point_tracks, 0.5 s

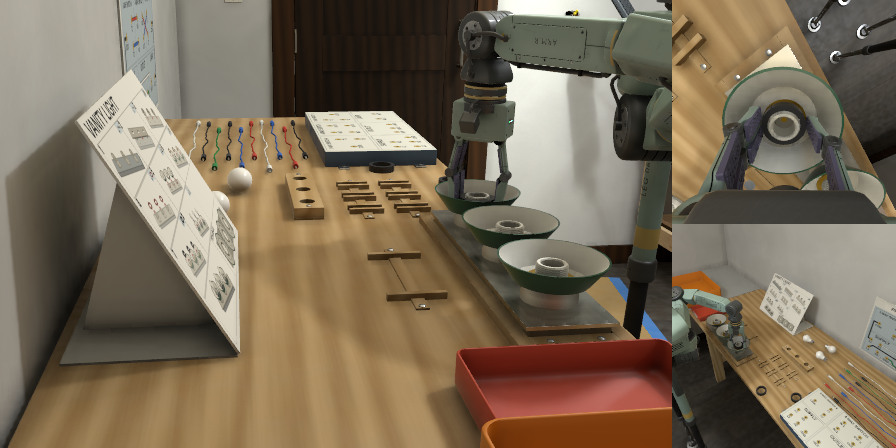R 224 -47 1205, -1 95 32, 89 16 -43, 57. Base. Camera 1253, 1 -95 -31
0: (482.3, 117.8, 1.167)
1: (453.3, 189.8, 1.221)
2: (500.6, 196.7, 1.188)
base: (0.000, 0.000, 0.000)

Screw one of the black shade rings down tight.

0: (482.7, 118.1, 1.168)
1: (472.9, 187.9, 1.237)
2: (480.7, 199.5, 1.174)
